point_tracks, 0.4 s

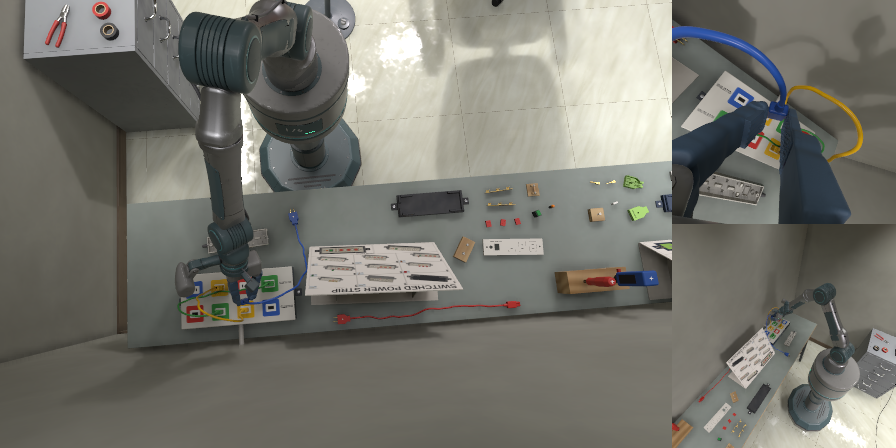R -255 195 1022, -10 71 70, -89 25 -38, 20. Base. Camera 1307, 1 -14 -99
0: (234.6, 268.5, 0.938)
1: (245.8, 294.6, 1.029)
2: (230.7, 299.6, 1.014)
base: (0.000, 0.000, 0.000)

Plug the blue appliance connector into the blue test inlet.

0: (251.3, 277.0, 1.052)
1: (263.7, 303.4, 1.132)
2: (252.6, 304.8, 1.129)
